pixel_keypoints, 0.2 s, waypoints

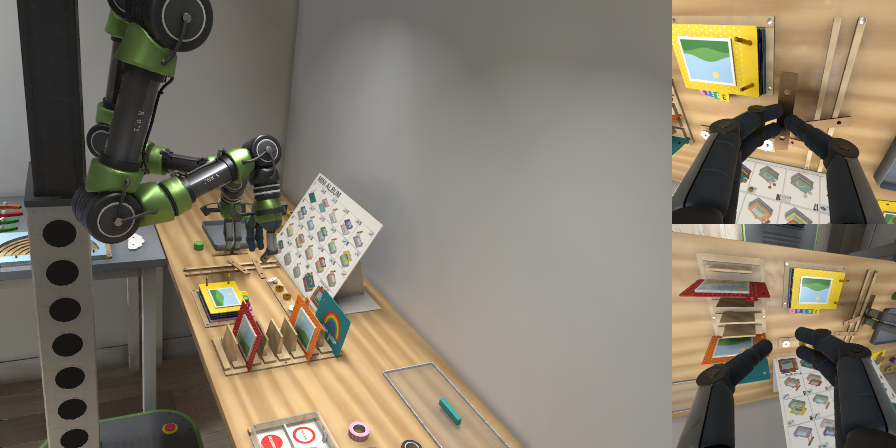R -177 62 1324, -21 78 59, -49 -60 63, 25, tips 0 -22 146, 12 20 147, -12 20 147. L -301 69 1610, -4 98 21, -39 -21 90, 2, tips 0 9 144, 12 -10 146, -12 -10 146. Base. Camera 1629, 12 -91 -39

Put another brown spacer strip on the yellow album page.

R431477500429548498420528502t500500500i500500500m500500500 L396484479396546477397548482t500493497i500506498m500506498 B500500500
